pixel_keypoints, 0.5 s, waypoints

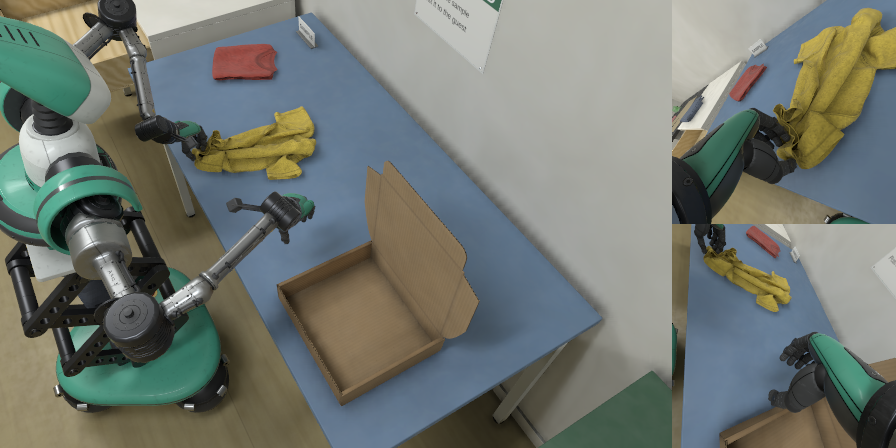R -109 10 1289, -2 60 80, 17 -78 60, 50, tips 15 15 124, 21 79 125, 4 80 125, -12 80 122, -28 82 109. L -406 -210 1604, 2 55 84, -43 76 -49, 28, tips 15 -26 124, 21 -70 126, 4 -69 125, -14 -71 123, -29 -74 111. Base. Camera 1194, 1 -60 -80

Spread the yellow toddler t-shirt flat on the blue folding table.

R450455500449524498456486502t500500500i500501500m500500500r500499500l500500500 L351347498354402496367379501t500511500i500493500m500492501r501495498l501494499 B500500500
